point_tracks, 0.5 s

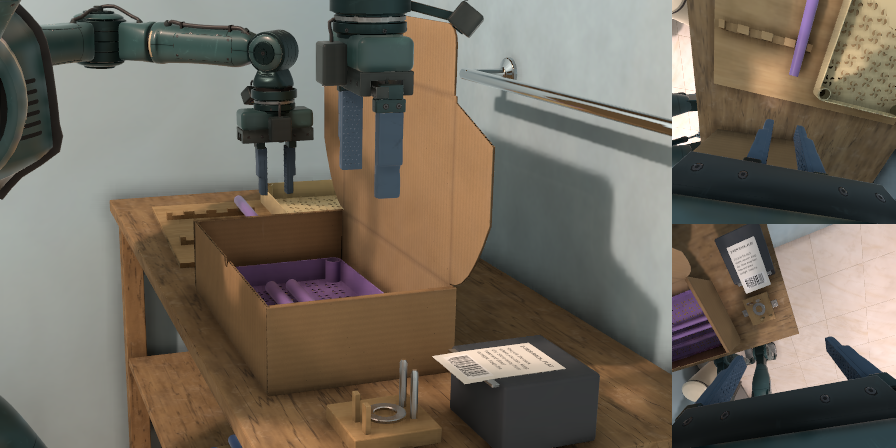R 29 -49 949, -1 97 26, 24 25 -94, 110. L -93 -59 1656, 0 97 25, 96 -7 27, 30. Base. Camera 493, 0 -97 -26
0: (368.8, 32.3, 0.918)
1: (348.7, 154.4, 1.010)
2: (387.8, 184.0, 0.888)
10: (273.6, 108.4, 1.626)
11: (290.5, 184.1, 1.663)
12: (259.5, 186.1, 1.649)
base: (0.000, 0.000, 0.000)

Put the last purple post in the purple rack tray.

0: (368.8, 32.2, 0.918)
1: (348.8, 154.5, 1.010)
2: (387.8, 183.9, 0.888)
10: (262.8, 106.0, 1.713)
11: (279.5, 177.7, 1.751)
12: (249.9, 179.7, 1.738)
